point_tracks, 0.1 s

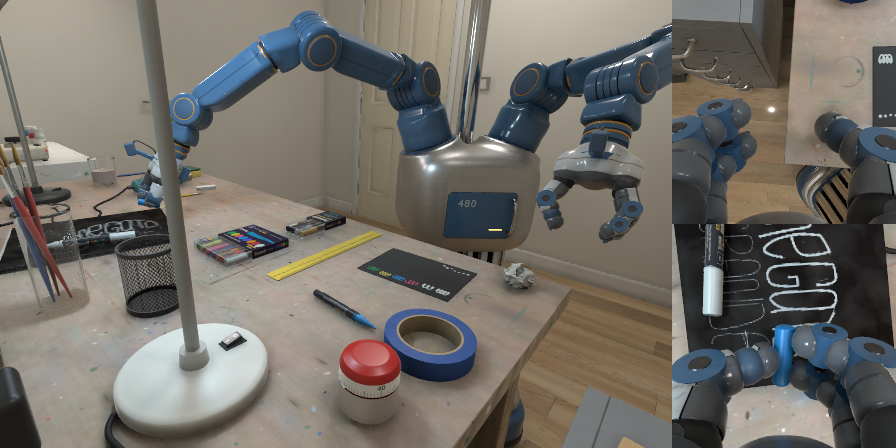R -420 -55 830, -48 87 11, -43 -34 84, 7, tips 0 -15 108, 16 14 110, -15 15 110. L 360 -4 536, -32 94 -9, -79 -21 57, 44, tips 0 34 116, 15 -32 117, -15 -33 117. Camera 304, 2 -94 -33
0: (172.0, 151.3, 0.817)
1: (149.2, 200.4, 0.819)
2: (149.1, 196.9, 0.842)
3: (0.000, -0.015, 0.108)
4: (0.016, 0.014, 0.110)
5: (-0.015, 0.015, 0.110)
10: (602.6, 144.1, 0.547)
11: (556.9, 215.5, 0.555)
12: (608.4, 224.7, 0.518)
13: (0.000, 0.034, 0.116)
14: (0.015, -0.032, 0.117)
15: (-0.015, -0.033, 0.117)

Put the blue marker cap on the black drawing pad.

0: (167.1, 162.4, 0.811)
1: (147.8, 211.4, 0.827)
2: (148.0, 208.1, 0.844)
3: (0.000, -0.011, 0.106)
4: (0.015, 0.011, 0.107)
5: (-0.015, 0.011, 0.107)
10: (602.7, 144.0, 0.547)
11: (557.0, 215.5, 0.555)
12: (608.6, 224.7, 0.518)
